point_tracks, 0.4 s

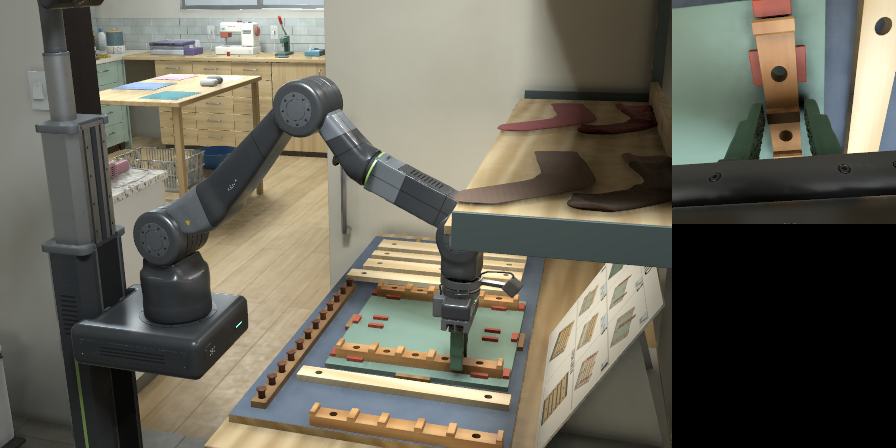R 212 230 1360, 2 95 31, -31 30 -90, 35. Base. Camera 685, -2 -95 -30
0: (460.0, 291.9, 1.323)
1: (460.3, 349.2, 1.385)
2: (455.0, 363.6, 1.335)
base: (0.000, 0.000, 0.000)

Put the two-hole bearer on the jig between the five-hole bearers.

0: (459.9, 288.8, 1.321)
1: (460.5, 345.5, 1.386)
2: (454.5, 361.7, 1.329)
